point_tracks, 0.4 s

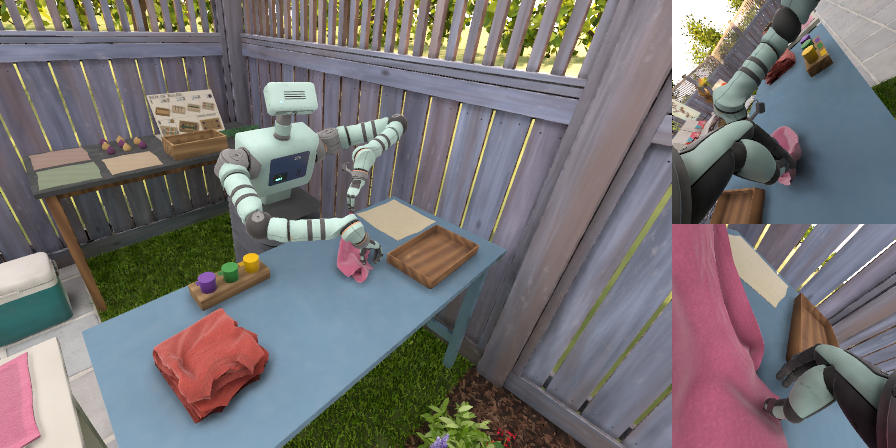R 122 134 1206, -3 84 54, 90 -21 37, 26, tips 13 20 104, 18 59 105, 3 58 105. L 60 -62 1296, -4 85 53, 29 -50 82, 0, tips 9 -45 100, 15 -40 103, 2 -46 106. Base. Camera 775, 4 -85 -53
0: (371.3, 232.6, 1.142)
1: (362.9, 261.5, 1.198)
2: (373.9, 258.4, 1.215)
3: (0.013, 0.020, 0.104)
4: (0.018, 0.059, 0.105)
5: (0.003, 0.058, 0.105)
10: (352.4, 179.1, 1.233)
11: (350.9, 206.1, 1.305)
12: (349.6, 208.4, 1.288)
13: (0.009, -0.045, 0.100)
14: (0.015, -0.040, 0.103)
15: (0.002, -0.046, 0.106)
base: (0.000, 0.000, 0.000)

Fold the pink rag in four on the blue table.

0: (370.9, 236.0, 1.149)
1: (362.7, 264.6, 1.205)
2: (373.7, 261.4, 1.222)
3: (0.013, 0.019, 0.104)
4: (0.018, 0.059, 0.106)
10: (352.3, 179.1, 1.233)
11: (350.9, 206.1, 1.305)
12: (349.6, 208.4, 1.288)
13: (0.015, -0.056, 0.094)
14: (0.016, -0.031, 0.099)
15: (0.004, -0.037, 0.101)
